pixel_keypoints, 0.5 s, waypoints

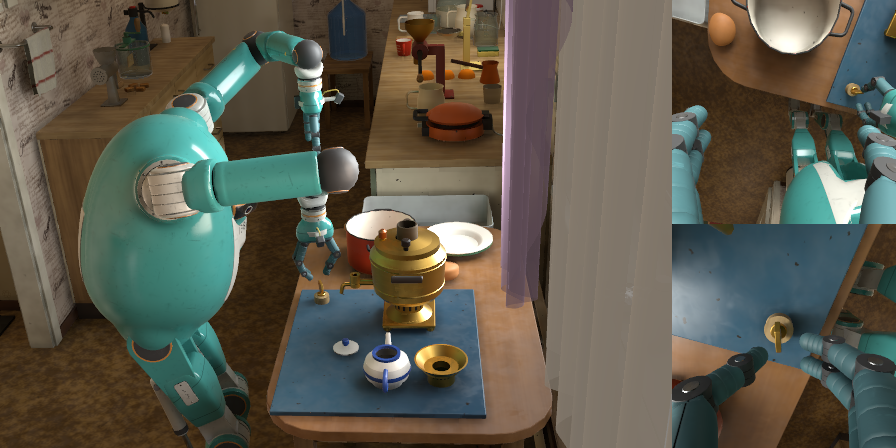R -46 116 2066, 5 90 43, -96 15 -22, 27, tips 0 -23 145, 12 22 147, -12 22 147. L -55 -204 2152, 6 90 43, 11 42 -90, 126, tips 0 75 145, 12 -74 147, -12 -74 147. Camera 1085, -6 -90 -43

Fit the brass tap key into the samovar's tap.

R482518506492581506476585506t500504500i500495500m500496500 L474313500480395500476367500
